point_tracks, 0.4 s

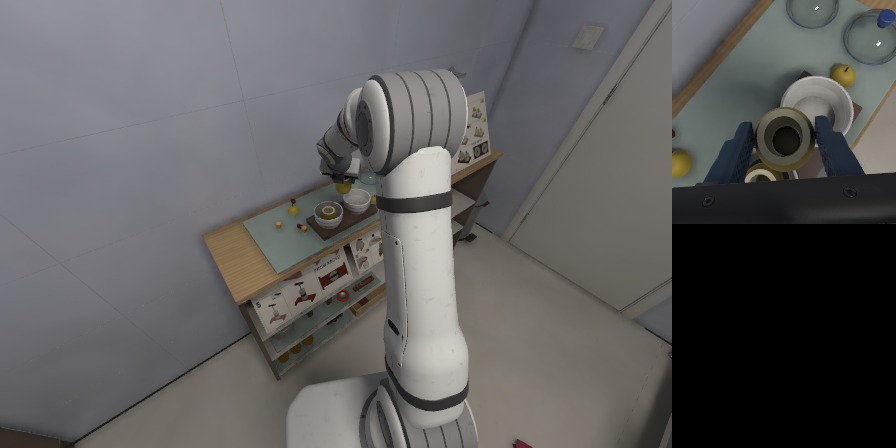R 25 -148 853, 13 18 97, 97 16 -16, 52. Camera 1472, 0 -72 -70
0: (338.5, 162.5, 0.736)
1: (332.1, 176.1, 0.859)
2: (353.6, 179.0, 0.847)

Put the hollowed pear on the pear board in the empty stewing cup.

0: (352.8, 174.8, 0.803)
1: (346.0, 185.5, 0.926)
2: (365.4, 188.8, 0.913)
